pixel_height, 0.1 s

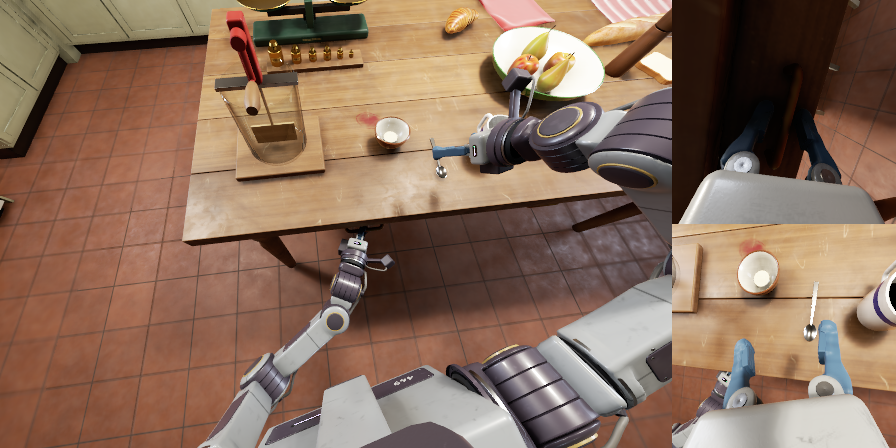R 235 348 296, -25 77 59, 92 1 38, 72. L 78 581 217, 31 22 93, 3 97 -24, 24. Base. Camera 625, 0 93 36, 100 0 0

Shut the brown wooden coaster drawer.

R457145277 L362223044500500500501 B500500500
